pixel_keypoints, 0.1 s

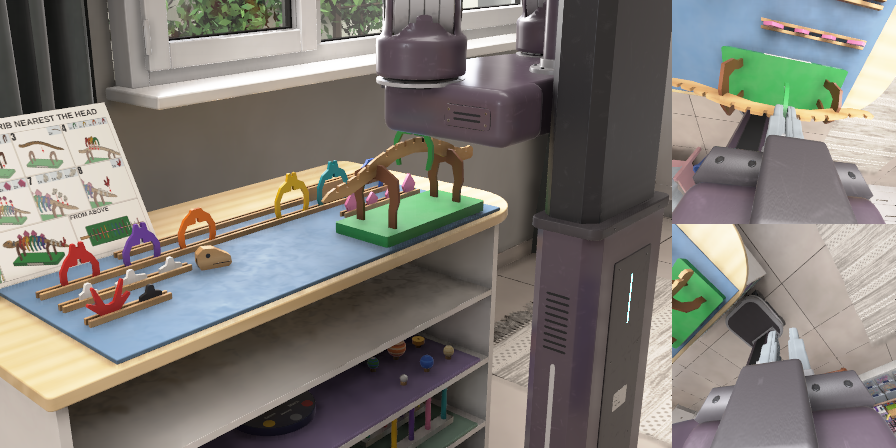R 501 -292 1721, 2 95 31, 95 -11 29, 16. L 141 -205 1664, 2 95 31, 70 -23 67, 5. Base. Camera 1280, -2 -95 -31

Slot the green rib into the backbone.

R741203500 L568260500571348499565350501 B500500500
